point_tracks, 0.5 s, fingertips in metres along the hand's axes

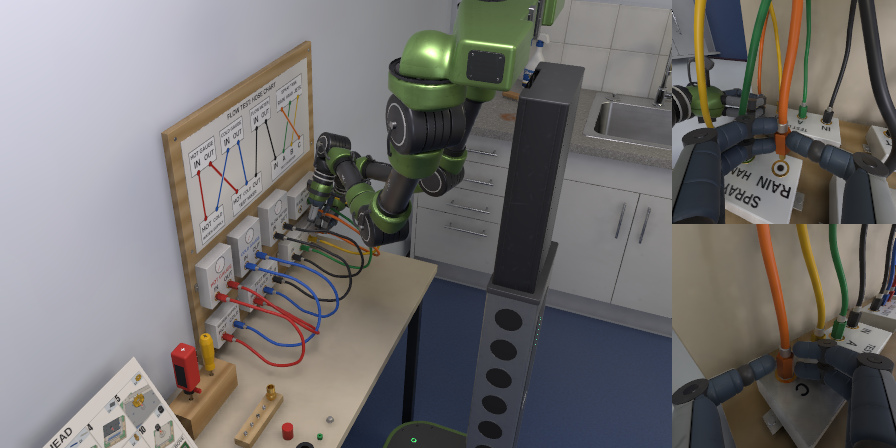R -43 27 2154, -44 90 0, -26 -13 -96, 17, tips 0 -17 128, 12 17 130, -12 17 130. L -46 -28 1980, -3 58 81, -45 72 -53, 7, tips 0 10 126, 12 -13 131, -12 -14 132. Base. Camera 2106, -1 -84 -54
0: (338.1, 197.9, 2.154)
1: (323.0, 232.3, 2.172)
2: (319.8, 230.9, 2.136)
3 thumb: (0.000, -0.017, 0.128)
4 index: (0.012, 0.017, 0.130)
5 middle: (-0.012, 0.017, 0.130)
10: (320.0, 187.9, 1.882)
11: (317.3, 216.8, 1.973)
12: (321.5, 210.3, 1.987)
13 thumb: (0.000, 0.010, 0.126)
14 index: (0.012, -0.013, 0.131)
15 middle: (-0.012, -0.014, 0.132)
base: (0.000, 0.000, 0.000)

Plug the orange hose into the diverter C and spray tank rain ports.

0: (343.3, 190.9, 2.156)
1: (328.6, 225.5, 2.177)
2: (324.7, 223.7, 2.134)
3 thumb: (0.000, -0.022, 0.129)
4 index: (0.012, 0.020, 0.130)
5 middle: (-0.012, 0.020, 0.130)
10: (319.7, 188.6, 1.885)
11: (317.7, 216.3, 1.977)
12: (320.9, 211.5, 1.988)
13 thumb: (0.000, -0.001, 0.119)
14 index: (0.012, 0.000, 0.123)
15 middle: (-0.012, -0.001, 0.124)
